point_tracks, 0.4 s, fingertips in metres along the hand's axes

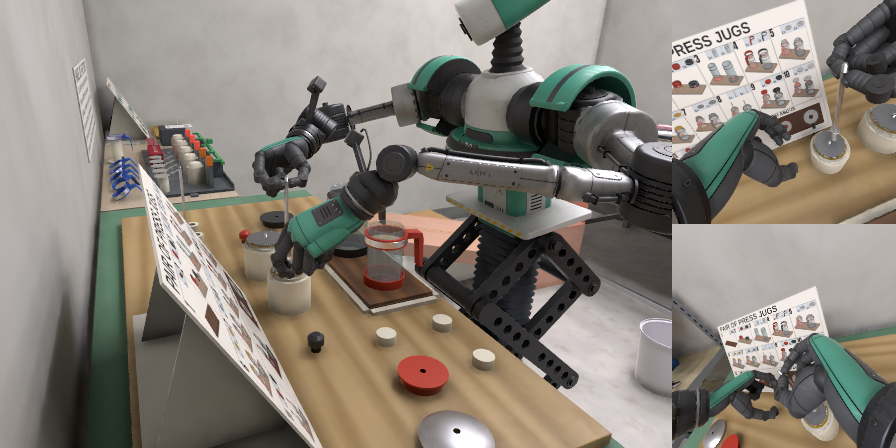R -82 -55 784, 27 72 -64, -95 10 -29, 0, tips 17 36 106, 19 52 108, 7 45 63, -10 43 56, -22 42 51. L -49 63 757, -16 73 67, 92 -13 37, 36, tips 15 -21 125, 24 -72 125, 6 -72 125, -10 -41 66, -21 -39 59. Base. Camera 466, 1 -93 -36
0: (270.4, 143.2, 0.861)
1: (290.5, 188.3, 0.787)
2: (278.3, 189.3, 0.781)
3 thumb: (0.017, 0.036, 0.106)
4 index: (0.019, 0.052, 0.108)
5 middle: (0.007, 0.045, 0.063)
6 ring: (-0.010, 0.043, 0.056)
7 little: (-0.022, 0.042, 0.051)
10: (314.0, 205.7, 0.676)
11: (320.4, 260.5, 0.767)
12: (286.5, 266.4, 0.746)
13 thumb: (0.015, -0.021, 0.125)
14 index: (0.024, -0.072, 0.125)
15 middle: (0.006, -0.072, 0.125)
16 ring: (-0.010, -0.041, 0.066)
17 little: (-0.021, -0.039, 0.059)
base: (0.000, 0.000, 0.000)

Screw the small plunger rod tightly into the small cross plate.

0: (270.6, 145.3, 0.863)
1: (290.8, 189.3, 0.788)
2: (278.7, 190.4, 0.782)
3 thumb: (0.018, 0.042, 0.103)
4 index: (0.020, 0.046, 0.104)
10: (303.8, 199.3, 0.712)
11: (311.1, 252.4, 0.802)
12: (278.4, 257.8, 0.782)
16 ring: (-0.010, -0.041, 0.067)
